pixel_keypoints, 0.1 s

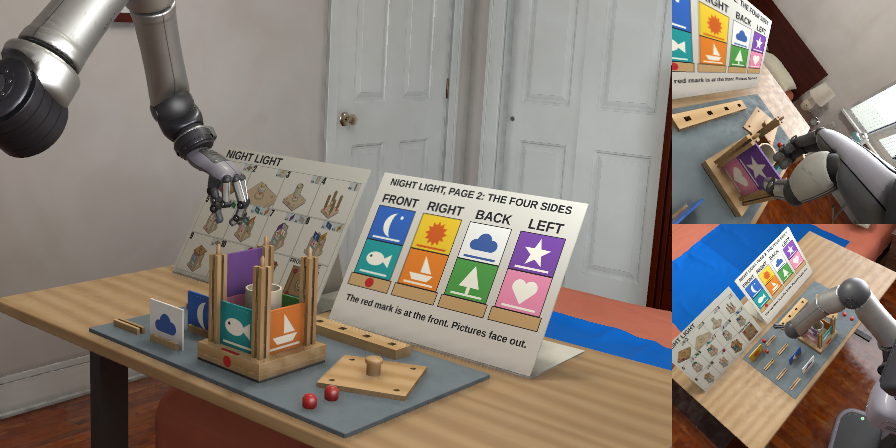R -174 -11 1544, 2 98 19, 83 9 -55, 21, tips 13 23 105, 20 56 106, 6 56 105, -8 33 55. Base. Camera 526, 4 -98 -20

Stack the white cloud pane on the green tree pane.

R389377500381487500403491499t500499500i500500500r500500500 B485483545
